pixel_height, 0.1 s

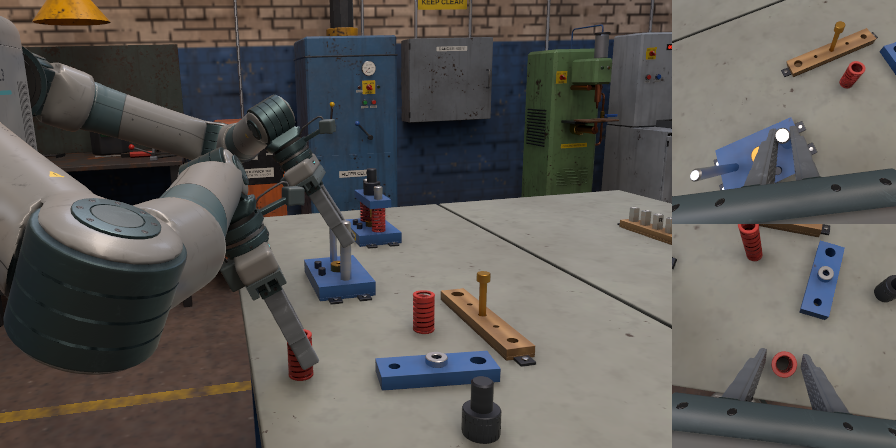R -57 356 744, 38 92 9, 23 0 -97, 56. L 11 288 1064, 51 86 -4, -7 0 -100, 20. Base. Camera 398, -1 24 97, 100 3 0

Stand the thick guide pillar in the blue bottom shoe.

R301346043500500500500 L345235112500500501480 B500500500
